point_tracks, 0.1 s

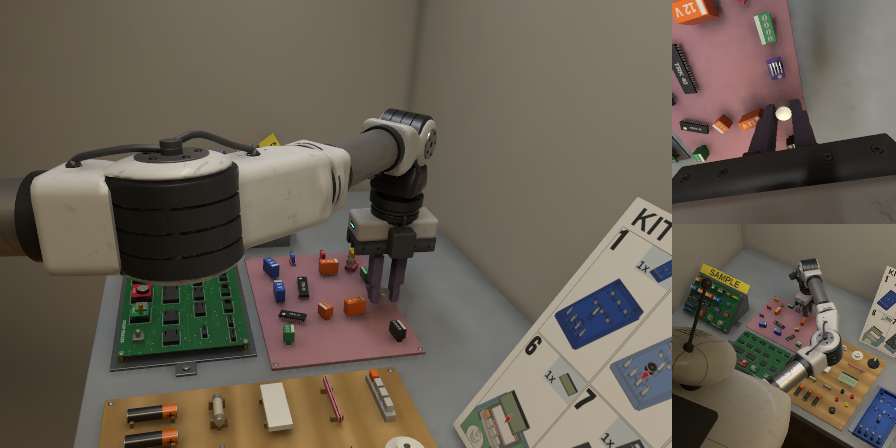R 67 96 793, -8 91 42, 96 -3 27, 18. Camera 1293, 7 -91 -41
0: (393.3, 213.2, 0.743)
1: (369.7, 292.1, 0.788)
2: (395.3, 290.2, 0.798)

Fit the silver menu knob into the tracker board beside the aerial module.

0: (393.9, 197.9, 0.733)
1: (376.2, 278.2, 0.780)
2: (389.7, 277.3, 0.786)
